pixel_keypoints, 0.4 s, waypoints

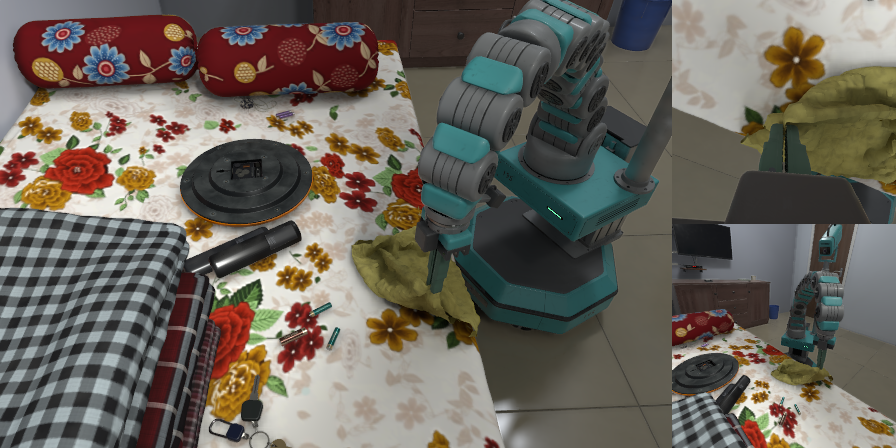R 160 95 846, 0 74 68, -35 -63 69, 2. Camera 771, -1 -71 -70

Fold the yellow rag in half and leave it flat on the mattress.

R596558490586648483584635481
